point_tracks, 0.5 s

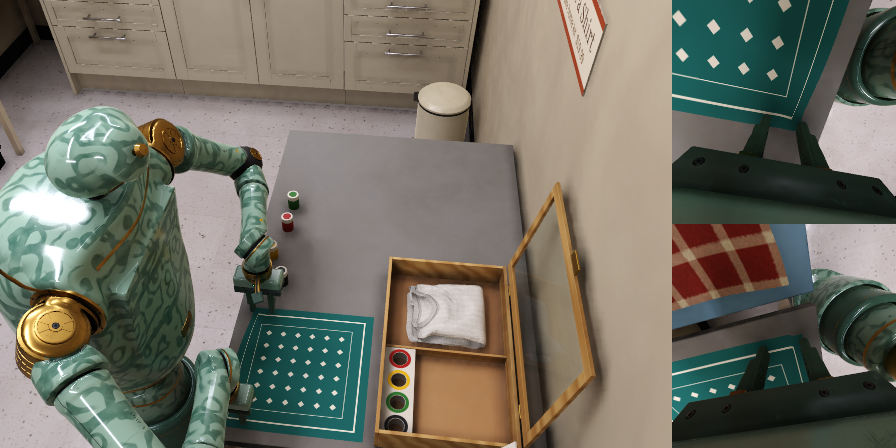R -224 411 1330, 0 66 76, -99 -11 9, 43. L -181 203 1529, 0 73 68, -99 -9 10, 36. Base. Camera 1261, -1 -69 -72
0: (222.3, 390.3, 1.239)
1: (244.3, 417.8, 1.327)
2: (215.4, 413.7, 1.332)
10: (257.1, 272.8, 1.447)
11: (250.0, 304.7, 1.532)
12: (272.5, 307.1, 1.527)
base: (0.000, 0.000, 0.000)

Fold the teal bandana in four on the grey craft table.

0: (222.4, 391.3, 1.241)
1: (244.3, 418.7, 1.329)
2: (215.6, 414.6, 1.335)
10: (257.0, 273.9, 1.450)
11: (249.9, 305.8, 1.535)
12: (272.4, 308.1, 1.529)
